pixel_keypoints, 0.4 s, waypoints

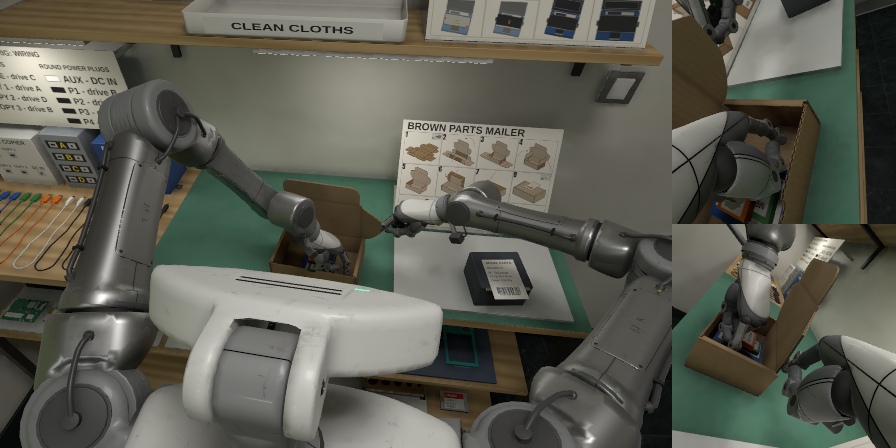R 159 39 1000, -19 62 76, -87 -46 16, 0, tips 27 85 103, 28 114 134, 5 44 70, -10 41 63. L -37 129 1002, -21 79 57, -82 17 -55, 0, tips 27 -85 102, 31 -118 131, 5 -43 71, -10 -41 64. Base. Camera 1661, 0 -72 -70

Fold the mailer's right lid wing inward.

R550479493539527495533521497t500501500i505506495m500500500r500500500 L495524510480580505487577506t500500500i499497499m500500499r500500500 B500500500
